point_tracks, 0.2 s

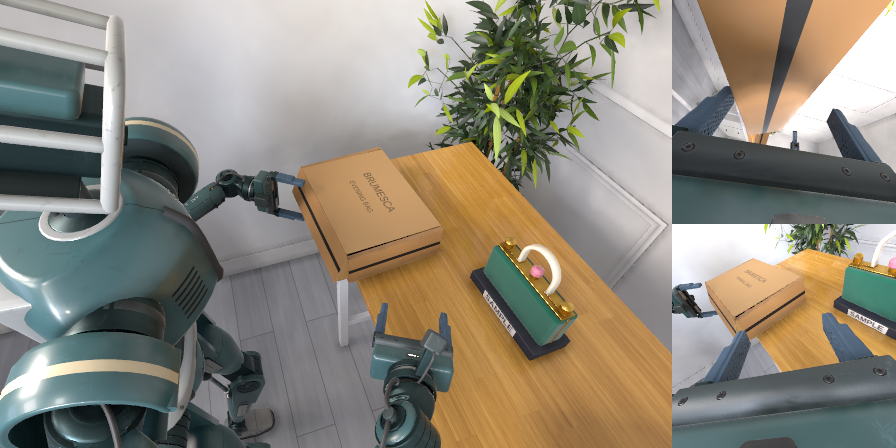R 128 153 641, 20 -47 86, 98 14 -16, 86. L -94 -62 1028, 96 23 -18, 4 -70 -71, 110. Base. Camera 777, -2 -68 -73
0: (409.4, 374.4, 0.538)
1: (380.4, 310.3, 0.650)
2: (444.9, 321.3, 0.633)
10: (257.8, 189.6, 1.049)
11: (298.8, 180.4, 0.981)
12: (300.1, 217.1, 1.074)
base: (0.000, 0.000, 0.000)

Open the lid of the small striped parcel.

0: (409.4, 374.5, 0.539)
1: (380.4, 310.4, 0.650)
2: (444.9, 321.4, 0.633)
10: (251.4, 188.3, 1.039)
11: (292.4, 178.9, 0.972)
12: (294.2, 216.1, 1.064)
